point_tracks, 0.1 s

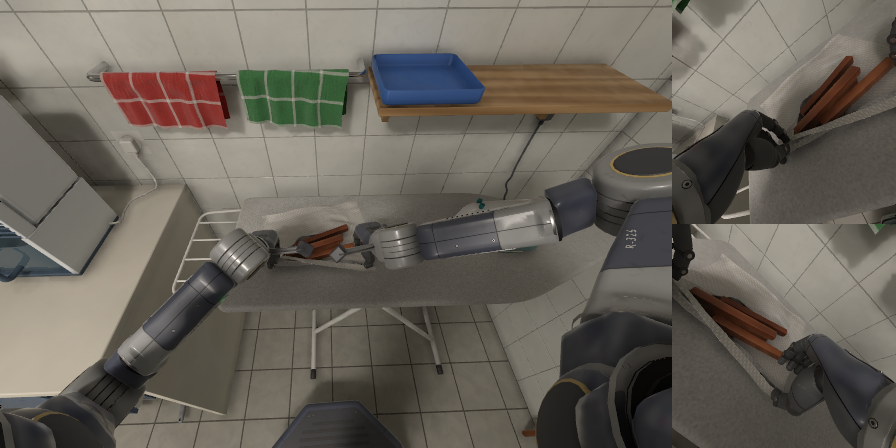R 69 79 677, -1 62 79, -20 -77 60, 39, tips 13 20 123, 22 76 127, 3 73 125, -12 73 122, -27 76 109. L -151 95 656, 0 64 77, 12 76 -64, 0, tips 17 -55 121, 21 -68 125, 5 -40 122, -13 -53 122, -28 -55 109. Base. Camera 1493, 0 -64 -77
0: (367.2, 225.1, 0.582)
1: (365.6, 264.3, 0.659)
2: (359.3, 244.5, 0.695)
3: (0.013, 0.020, 0.123)
4: (0.022, 0.076, 0.127)
5: (0.003, 0.073, 0.125)
6: (-0.012, 0.073, 0.122)
7: (-0.027, 0.076, 0.109)
10: (263.6, 231.7, 0.564)
11: (273.4, 265.4, 0.650)
12: (273.7, 258.4, 0.663)
13: (0.017, -0.055, 0.121)
14: (0.021, -0.068, 0.125)
15: (0.005, -0.040, 0.122)
16: (-0.013, -0.053, 0.122)
17: (-0.028, -0.055, 0.109)
base: (0.000, 0.000, 0.000)

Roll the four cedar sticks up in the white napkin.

0: (365.9, 224.7, 0.581)
1: (364.4, 263.6, 0.658)
2: (358.1, 244.4, 0.693)
4: (0.022, 0.073, 0.126)
10: (263.8, 229.4, 0.565)
11: (273.4, 263.4, 0.650)
12: (273.9, 256.5, 0.663)
13: (0.018, -0.071, 0.111)
14: (0.020, -0.055, 0.122)
15: (0.005, -0.040, 0.121)
17: (-0.028, -0.054, 0.109)
